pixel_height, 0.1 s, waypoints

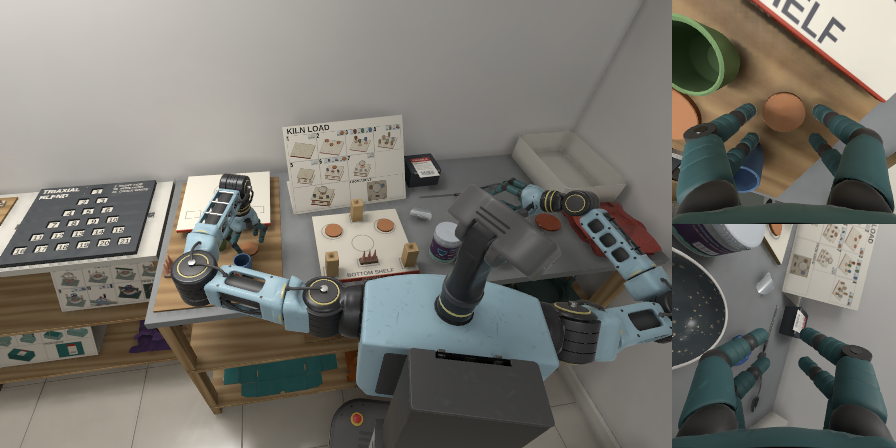R 506 733 834, -58 50 64, -33 -87 37, 32, tips 18 -24 131, 19 24 131, -19 25 131, -19 -24 131. L -259 868 765, 0 100 -1, 77 1 63, 58, tips 18 37 131, 19 -37 131, -19 -37 131, -19 37 131. Base. Camera 918, 1 72 70, 100 -2 0

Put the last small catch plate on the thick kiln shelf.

R498197185500500500499t500501499i500501500m500501500r500500500 L248246022500500500499t500500500i500501500m500500500r500500500 B500499500
